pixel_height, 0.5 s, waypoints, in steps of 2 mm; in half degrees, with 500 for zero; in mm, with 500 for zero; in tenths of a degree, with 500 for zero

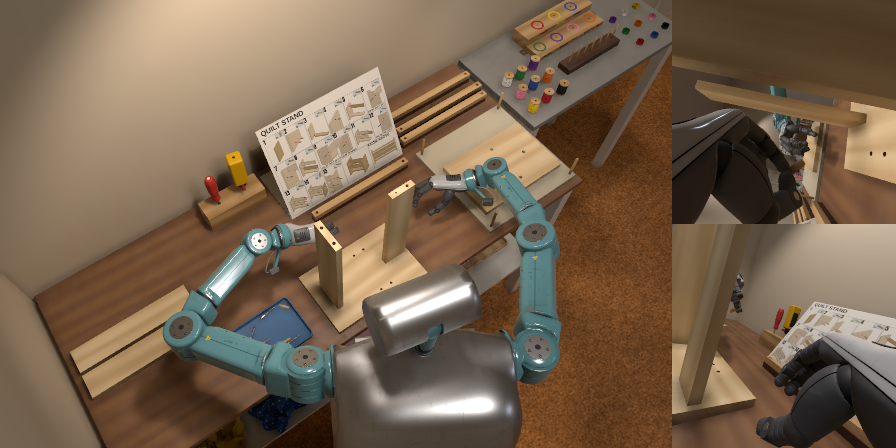R 222 1485 932, -53 78 -32, -84 -45 30, 39, tips 16 20 124, 21 73 125, 4 74 126. L -50 1428 827, 42 69 60, -89 45 10, 0, tips 18 -37 106, 19 -54 108, 7 -46 62. Base. Camera 2397, -2 86 51, 100 2 0

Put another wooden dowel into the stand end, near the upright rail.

R423206456500500500501t500500500i500500500 L342224473548542520500t501491496i503512491m500500500 B500500500
